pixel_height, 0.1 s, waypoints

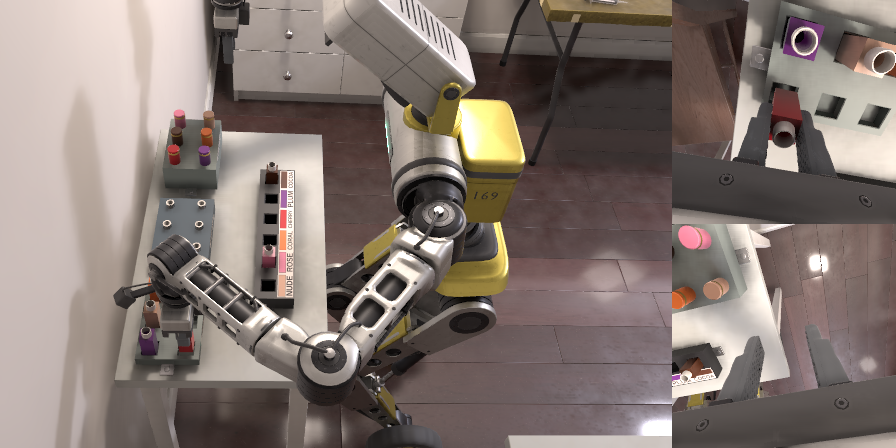R -160 949 1277, 0 100 0, -3 0 100, 40. L -182 1080 646, 0 100 0, -4 0 100, 23. Base. Camera 1153, 6 76 64, 100 -8 0

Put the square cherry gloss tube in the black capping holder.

R229050206500500500500 L196306091501501500495 B500500500
